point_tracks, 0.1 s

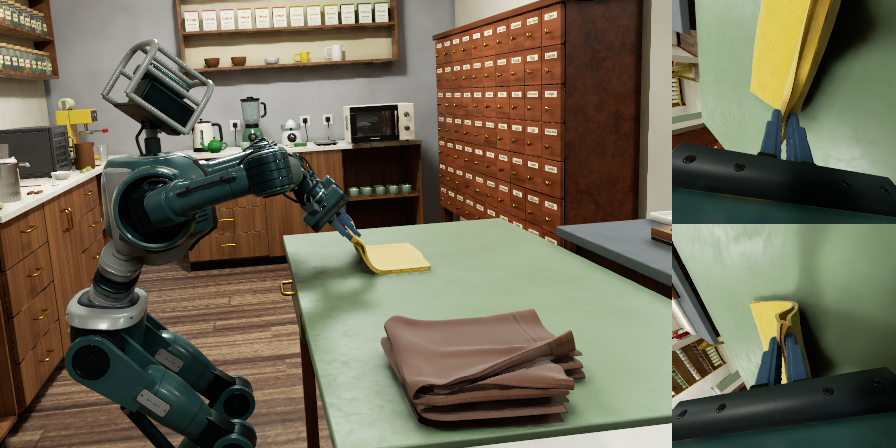R 42 28 1688, 70 68 22, -70 71 3, 8. L 25 -9 1899, 71 68 21, -70 71 4, 7. Base. Camera 1238, -6 -98 -18
0: (317.2, 200.6, 1.661)
1: (356.5, 230.6, 1.687)
2: (348.5, 238.8, 1.688)
10: (312.9, 189.2, 1.874)
11: (340.9, 223.3, 1.900)
12: (348.0, 216.1, 1.899)
base: (0.000, 0.000, 0.000)

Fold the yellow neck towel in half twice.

0: (309.2, 208.7, 1.664)
1: (349.2, 237.9, 1.689)
2: (341.9, 245.7, 1.690)
10: (306.2, 196.6, 1.876)
11: (335.4, 229.5, 1.901)
12: (341.8, 222.6, 1.900)
